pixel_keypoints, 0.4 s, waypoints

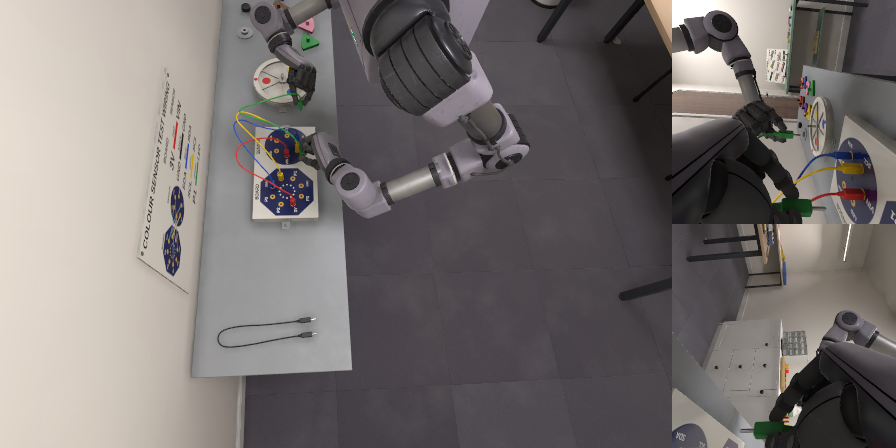R -98 -339 1069, -9 96 26, 94 17 -29, 0, tips 15 36 124, 21 58 126, 5 45 63, -12 43 57, -28 40 52. L -82 -182 1007, -77 -3 63, -15 98 -14, 1, tips 14 -35 124, 21 -57 125, 5 -45 64, -12 -43 57, -28 -40 52. Base. Camera 1812, 6 -38 -92

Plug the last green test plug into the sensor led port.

R449272539445339537449340540t502511497i499490496m500500500r500501499l500500500 L491410549457418546458412544t502490497i499509497m500500499r500500500l500501500 B500500500
